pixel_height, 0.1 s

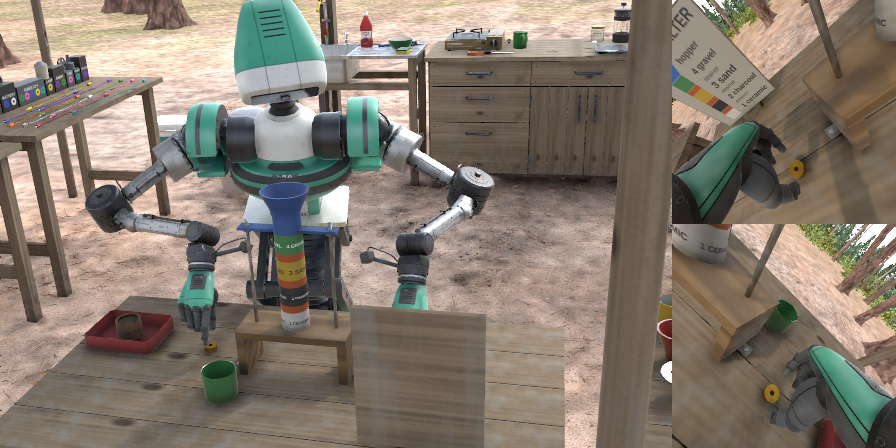R -335 873 1551, 0 100 0, -8 0 -100, 31, tips 15 15 124, 15 78 125, 6 43 75, -10 40 67, -21 39 60. L 89 871 1435, 1 100 0, 25 0 97, 31, tips 15 -15 124, 15 -79 125, 6 -43 74, -10 -40 66, -22 -39 60. Base. Camera 921, -2 37 93, 100 6 0

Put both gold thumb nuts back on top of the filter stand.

R208334041500500500493t500505500i500495500m500500500r500500499l501500500 L402352042500500500493t500494500i500504500m500500500r500500499l500500500 B500500500
